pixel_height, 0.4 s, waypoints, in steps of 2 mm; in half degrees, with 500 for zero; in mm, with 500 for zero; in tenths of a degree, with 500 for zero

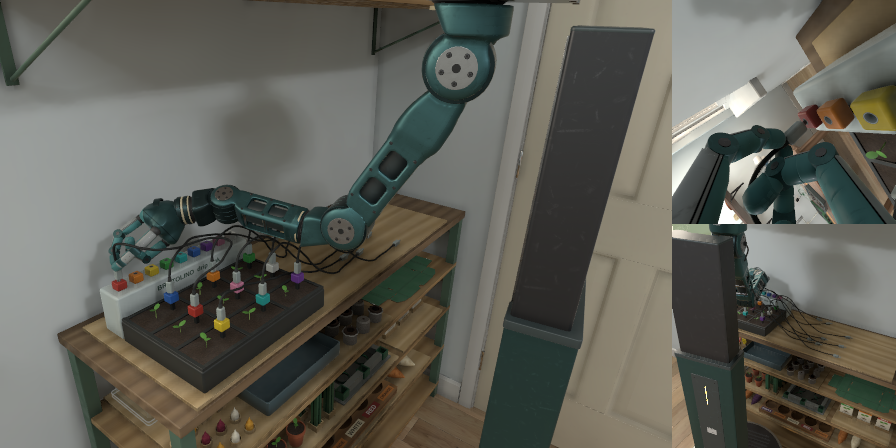R -417 463 820, -63 55 -55, 78 46 -44, 12, tips 0 -8 148, -18 -11 99, -12 7 151. Base. Camera 1476, 1 41 91, 100 -3 0

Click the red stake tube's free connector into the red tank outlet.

R118263506500500500507t500530480i500500500m520488485 B500500500
